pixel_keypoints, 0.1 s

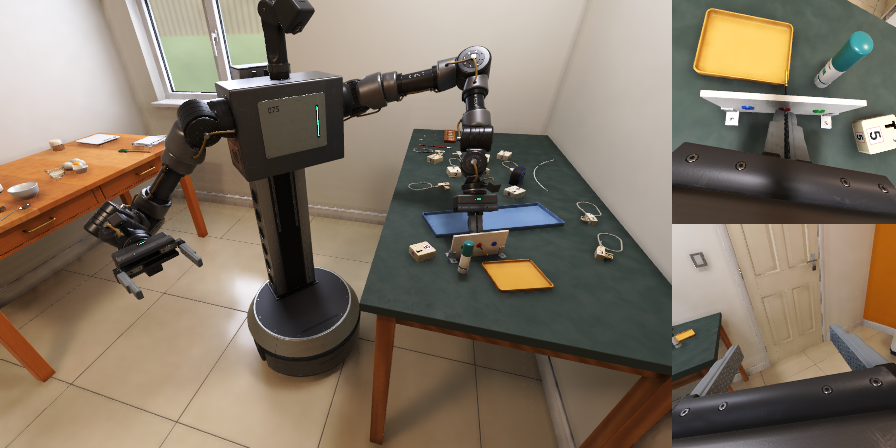R -333 102 621, 77 38 -51, -63 41 -65, 110. L 404 37 898, 1 100 -5, -100 2 5, 3. Base. Camera 588, -3 -84 -55

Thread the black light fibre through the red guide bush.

R306537500 L637456500630518501646518500 B500500500
